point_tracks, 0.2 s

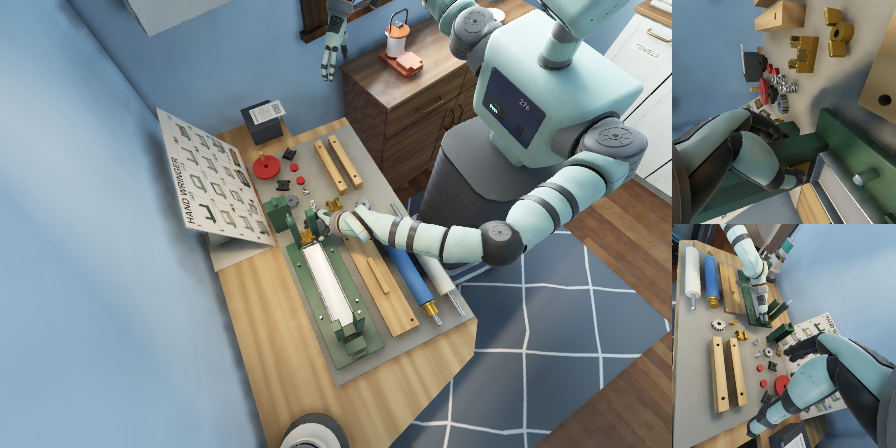R 3 -424 845, 5 45 89, -43 81 -39, 81, tips 13 -10 103, 18 89 104, 3 90 105. L -66 26 897, -56 59 58, 40 81 -44, 36, tips 12 -15 105, 18 -63 105, 3 -64 105. Base. Camera 875, -6 -45 -89
0: (333.7, 18.8, 0.738)
1: (344.2, 53.5, 0.864)
2: (328.0, 76.8, 0.825)
3: (0.013, -0.010, 0.103)
4: (0.018, 0.089, 0.104)
5: (0.003, 0.090, 0.105)
10: (335.6, 205.8, 0.828)
11: (315.4, 240.2, 0.885)
12: (308.3, 224.1, 0.910)
13: (0.012, -0.015, 0.105)
14: (0.018, -0.063, 0.105)
15: (0.003, -0.064, 0.105)
base: (0.000, 0.000, 0.000)

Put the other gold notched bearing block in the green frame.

0: (333.8, 18.7, 0.738)
1: (344.2, 53.5, 0.864)
2: (328.0, 76.7, 0.825)
10: (335.6, 205.6, 0.828)
11: (315.8, 240.8, 0.883)
12: (308.0, 223.2, 0.910)
13: (0.013, -0.012, 0.105)
14: (0.018, -0.065, 0.105)
15: (0.003, -0.066, 0.105)
